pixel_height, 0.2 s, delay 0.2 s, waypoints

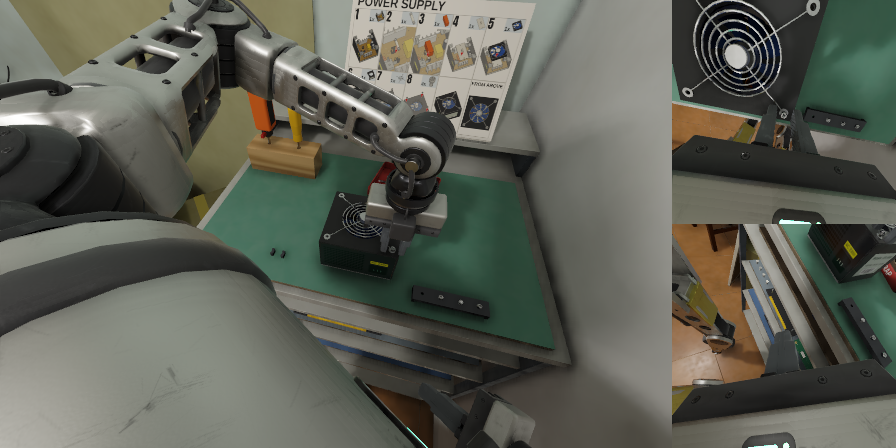R 142 476 53, -43 63 65, 45 -47 76, 0. L 103 393 268, 0 100 0, 97 0 -24, 21. Base. Head 44 51. Camera 506, 0 78 63, 100 0 0

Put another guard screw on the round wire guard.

R428393029500500500501 L394242123499501500500 B500500500 E500500
